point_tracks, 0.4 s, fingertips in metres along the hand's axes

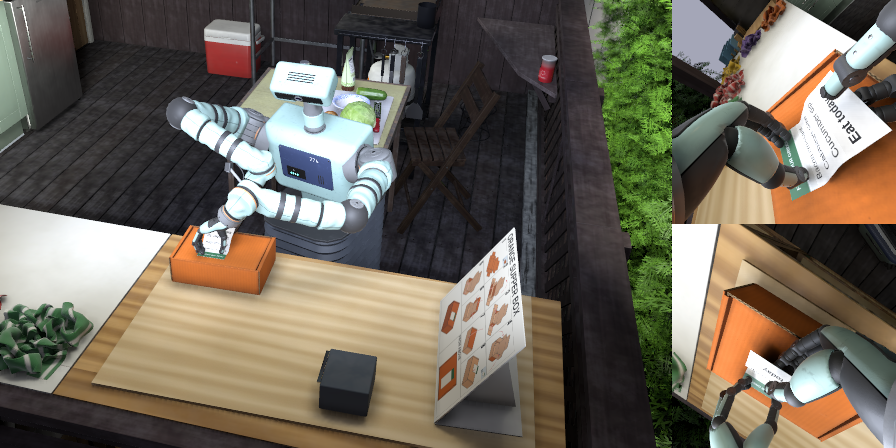R -312 4 1992, -51 57 -65, -2 74 67, 15, tips 13 27 104, 17 53 105, 3 55 106. L -332 69 1942, -4 83 56, 100 4 2, 37, tips 12 -15 105, 17 -65 106, 3 -64 105. Base. Camera 1263, 4 -83 -56
0: (247.4, 200.7, 2.069)
1: (221.2, 219.9, 1.980)
2: (222.3, 229.3, 2.003)
3 thumb: (0.013, 0.027, 0.104)
4 index: (0.017, 0.053, 0.105)
5 middle: (0.003, 0.055, 0.106)
10: (208.8, 211.1, 1.876)
11: (221.7, 249.0, 1.943)
12: (200.6, 248.2, 1.942)
13 thumb: (0.012, -0.015, 0.105)
14 index: (0.017, -0.065, 0.106)
15 middle: (0.003, -0.064, 0.105)
base: (0.000, 0.000, 0.000)

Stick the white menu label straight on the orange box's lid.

0: (247.0, 201.1, 2.069)
1: (220.8, 220.3, 1.980)
2: (221.8, 229.7, 2.003)
3 thumb: (0.013, 0.026, 0.104)
4 index: (0.017, 0.052, 0.105)
5 middle: (0.004, 0.055, 0.106)
10: (208.8, 214.2, 1.880)
11: (222.2, 251.9, 1.947)
12: (200.2, 251.0, 1.946)
13 thumb: (0.015, -0.013, 0.105)
14 index: (0.018, -0.065, 0.105)
